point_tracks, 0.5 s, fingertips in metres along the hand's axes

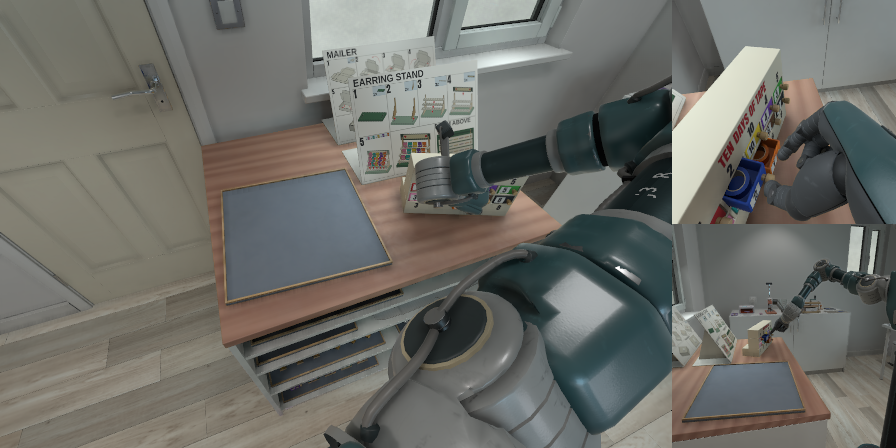R 285 -73 702, 4 5 100, 100 5 -4, 12, tips 15 27 124, 15 67 125, 7 43 74, -10 40 65, -21 39 59. Base. Head -50 48. Camera 1421, 0 -67 -74
0: (477.9, 182.8, 0.582)
1: (448.4, 191.7, 0.703)
2: (462.3, 192.4, 0.701)
3 thumb: (0.015, 0.027, 0.124)
4 index: (0.015, 0.067, 0.125)
5 middle: (0.007, 0.043, 0.074)
6 ring: (-0.010, 0.040, 0.065)
7 little: (-0.021, 0.039, 0.059)
base: (0.000, 0.000, 0.000)
head: (-0.872, 0.833)

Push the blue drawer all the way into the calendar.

0: (478.0, 163.9, 0.571)
1: (445.3, 179.7, 0.692)
2: (468.9, 187.3, 0.685)
3 thumb: (0.015, 0.013, 0.124)
4 index: (0.015, 0.082, 0.126)
5 middle: (0.007, 0.043, 0.075)
6 ring: (-0.010, 0.040, 0.066)
